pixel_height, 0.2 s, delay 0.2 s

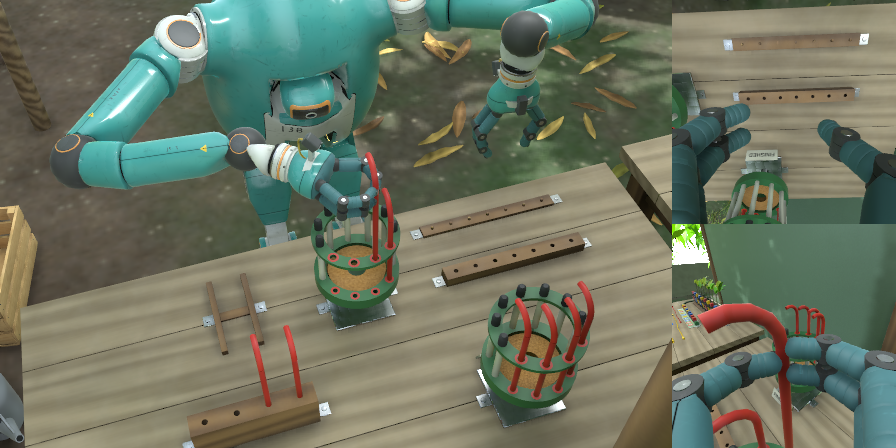R 34 901 833, 92 9 -38, -38 0 -92, 2, tips 0 -10 129, 12 9 130, -12 9 130. L 269 981 1027, 0 100 0, 98 0 20, 56, tips 0 37 146, 12 -36 146, -12 -36 147. Base. Camera 1273, -3 76 65, 100 4 0

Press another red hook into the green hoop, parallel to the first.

R378203351500500500498t500520486i500483489m500481487 L505142292500500500501t500500500i500500500m500500500
